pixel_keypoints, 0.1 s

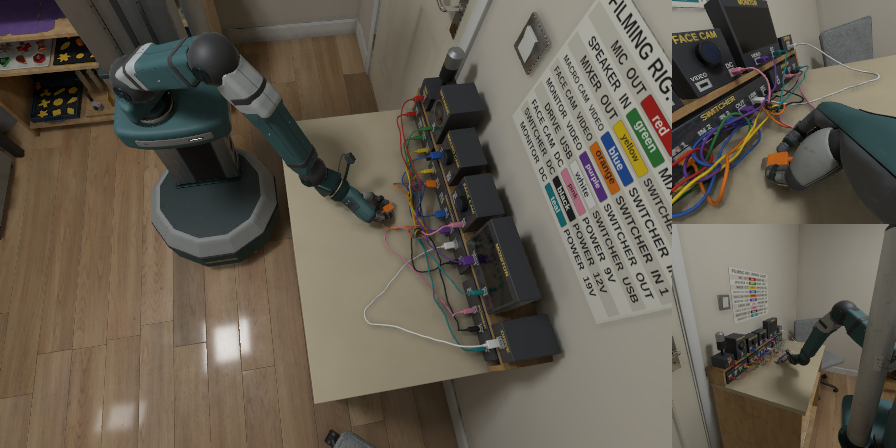R 144 -46 1087, 79 -2 62, 30 89 -35, 9, tips 15 30 124, 16 64 125, 7 44 68. Base. Camera 996, 4 -38 -92

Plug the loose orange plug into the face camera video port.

R518474500548470498551479501t501501500i500498500m500500500 B500500500
